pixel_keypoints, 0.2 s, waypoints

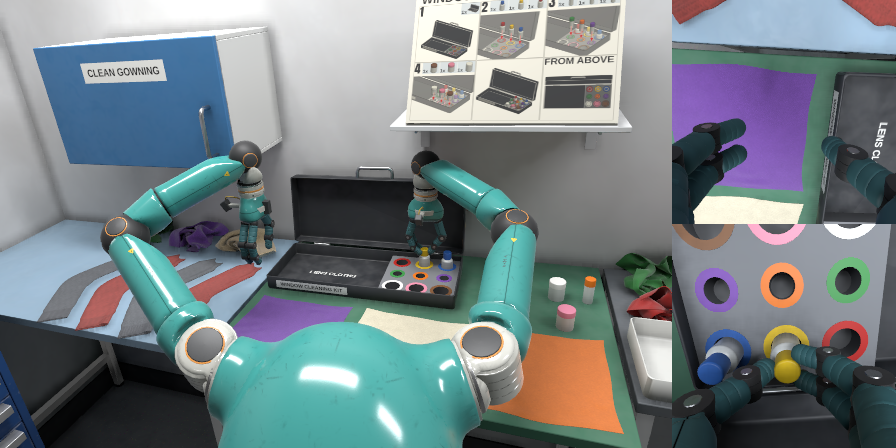R 240 66 1304, 7 91 42, -94 -8 34, 12, tips 0 -15 146, 12 14 146, -12 14 147. L -180 64 1171, 8 90 42, 33 -42 84, 59, tips 0 39 145, 12 -38 147, -12 -37 146. Base. Camera 698, -8 -91 -42

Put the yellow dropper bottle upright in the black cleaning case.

R588476501592537503584536500t500506498i500495498m500494498 L417470500433526502416551497t500500500i500500500m500500500
